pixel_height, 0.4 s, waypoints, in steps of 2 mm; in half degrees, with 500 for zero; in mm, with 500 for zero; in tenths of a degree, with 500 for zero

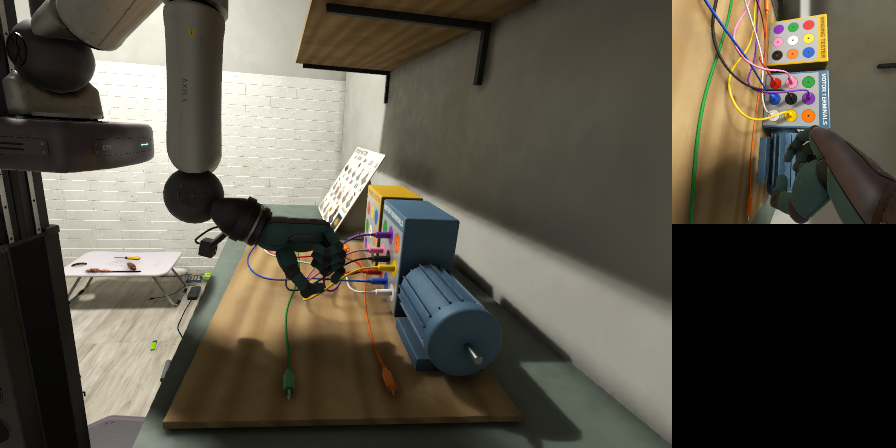R 9 232 486, 63 67 -39, 62 -14 77, 9, tips 17 30 107, 18 65 108, 6 44 74, -10 40 66, -21 39 60. Base. Camera 1154, 2 26 97, 100 -6 0

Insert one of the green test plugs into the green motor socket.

R302324450493563509501t500500501i499500500m500500500r500500500l500500500 B500500500
